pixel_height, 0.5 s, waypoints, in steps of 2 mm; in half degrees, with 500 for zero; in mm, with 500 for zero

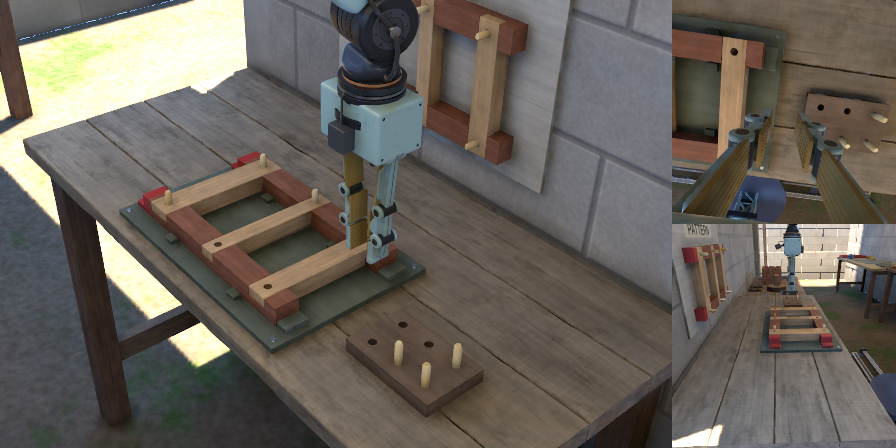R 47 747 1047, 0 100 2, 63 1 -78, 34. Camera 1693, 0 57 82, 100 0 0

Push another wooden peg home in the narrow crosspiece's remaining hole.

R394299460498500500500
